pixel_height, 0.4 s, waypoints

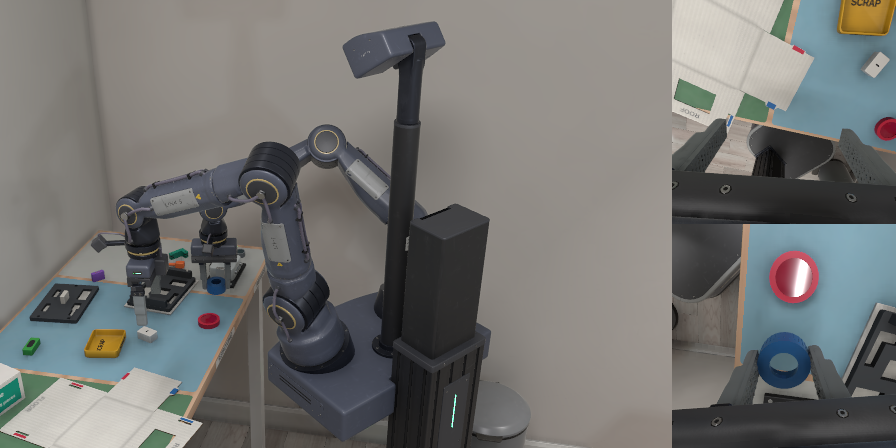R -278 1016 1653, 0 100 0, -100 0 -8, 47. L -368 876 1339, 0 100 0, 2 0 100, 110. Base. Camera 1089, 1 45 89, 100 -3 0

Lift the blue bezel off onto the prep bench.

R216300023500527500488 L148302214 B500500500
